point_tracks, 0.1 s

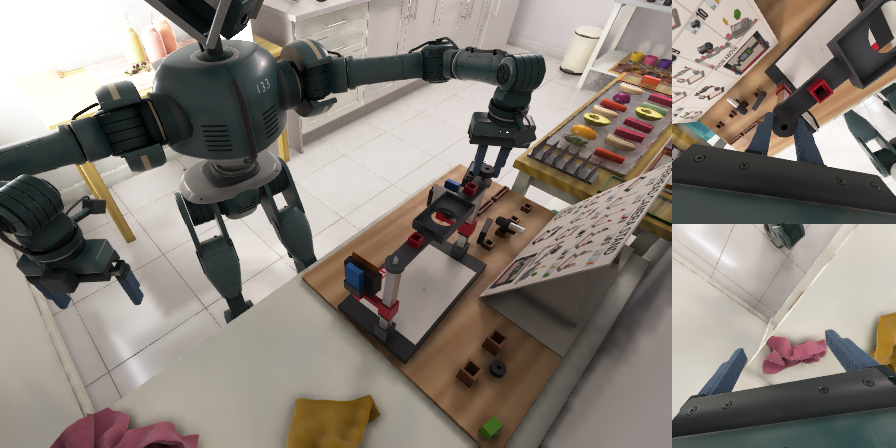R -394 123 617, 0 71 71, 100 -4 4, 110. L 321 -115 790, 0 71 71, -99 -11 11, 29. Base. Camera 1544, 0 -70 -71
0: (61.1, 250.0, 0.532)
1: (58.5, 299.1, 0.614)
2: (138.6, 295.1, 0.620)
10: (503.4, 117.9, 0.705)
11: (473.7, 167.9, 0.793)
12: (497.4, 170.0, 0.787)
base: (0.000, 0.000, 0.000)

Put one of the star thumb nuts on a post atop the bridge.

0: (61.4, 249.9, 0.532)
1: (58.7, 299.0, 0.614)
2: (138.8, 295.1, 0.620)
10: (502.4, 120.7, 0.710)
11: (475.4, 170.4, 0.797)
12: (494.1, 172.1, 0.792)
